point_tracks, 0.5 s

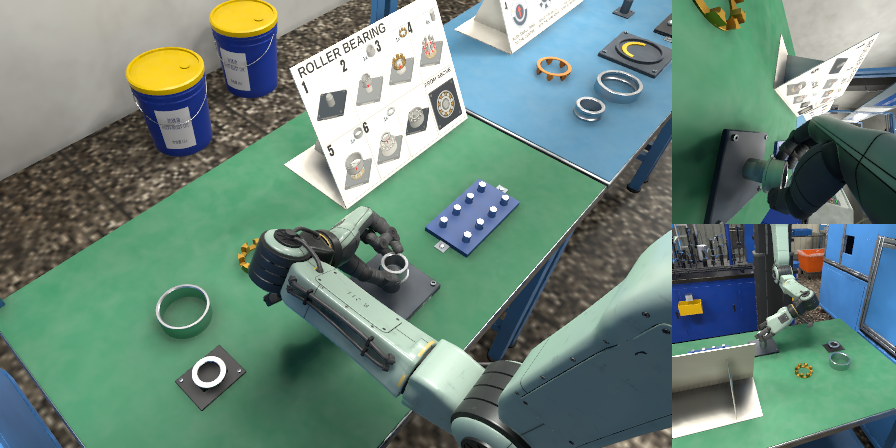R 92 67 920, 76 45 47, 5 -77 64, 40, tips 19 26 149, 31 85 150, 8 86 150, -13 52 67. Camera 818, 1 -66 -76
0: (335.6, 231.5, 0.864)
1: (389.3, 276.9, 0.901)
2: (388.8, 248.2, 0.940)
3: (0.019, 0.026, 0.149)
4: (0.031, 0.085, 0.150)
5: (0.008, 0.086, 0.150)
6: (-0.013, 0.052, 0.067)

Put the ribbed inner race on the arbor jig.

0: (335.2, 239.3, 0.879)
1: (387.4, 280.0, 0.923)
2: (387.1, 258.8, 0.951)
3: (0.019, 0.042, 0.146)
4: (0.030, 0.078, 0.149)
5: (0.008, 0.077, 0.148)
